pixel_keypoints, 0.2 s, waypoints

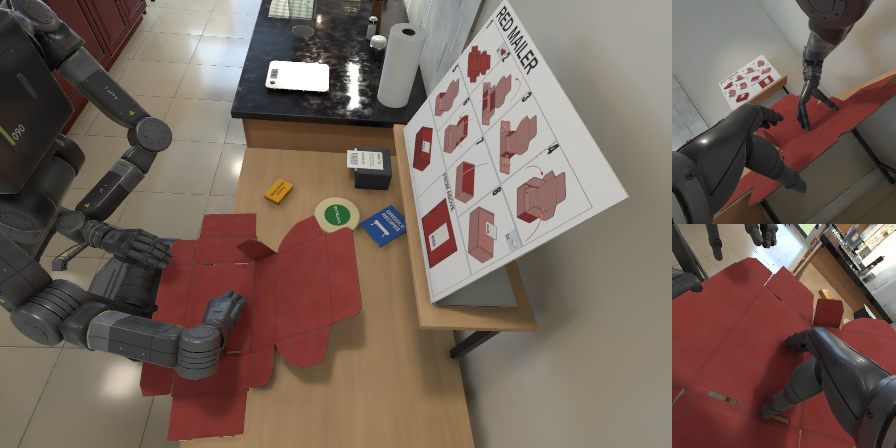R -269 243 821, -5 54 84, -2 -84 54, 96, tips 15 -12 123, 21 106 124, 4 107 125, -12 107 122, -28 104 102. L -452 109 857, 69 59 41, -64 25 72, 96, tips 15 12 123, 21 -106 124, 4 -106 125, -13 -107 122, -28 -104 102. Base. Camera 1647, 7 -56 -82

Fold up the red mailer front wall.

R378624522385684516393620515t502504502i500501501m497497503r500500500l500500500 L287537526328578518338565525t500499501i500500500m500500500r500500500l500500500 B500500500
